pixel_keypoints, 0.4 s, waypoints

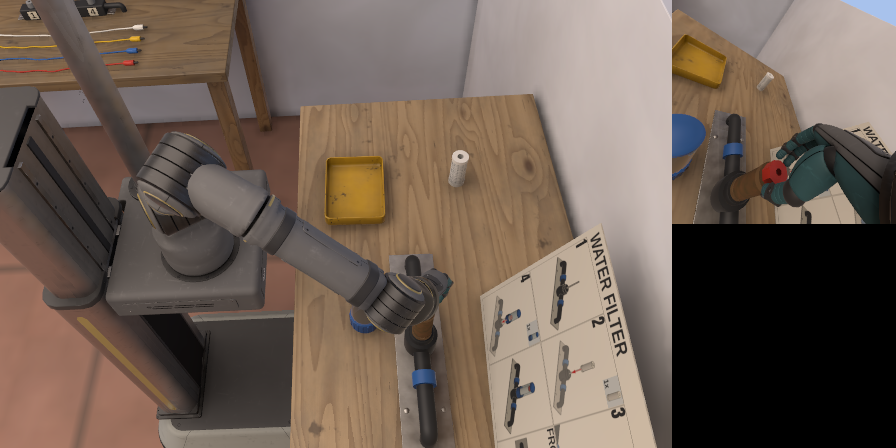R 147 132 955, 6 55 83, 67 -64 38, 34, tips 13 16 105, 18 62 106, 3 62 105. Base. Camera 1053, -6 -55 -83

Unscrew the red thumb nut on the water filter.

R594567500570618514606622486t501500500i500500500m500500500 B500500500
